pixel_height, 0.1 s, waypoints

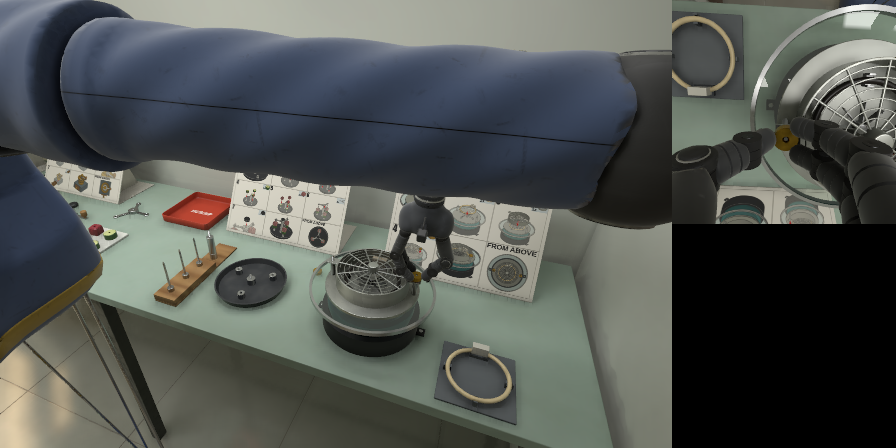R 187 538 669, -1 100 -1, -93 0 37, 13, tips 0 -20 176, 15 15 177, -15 17 177. Base. Camera 725, 0 53 85, 100 0 0

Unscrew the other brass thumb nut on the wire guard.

R417270187501432500487t500513495i500491497m500491496 B500500500
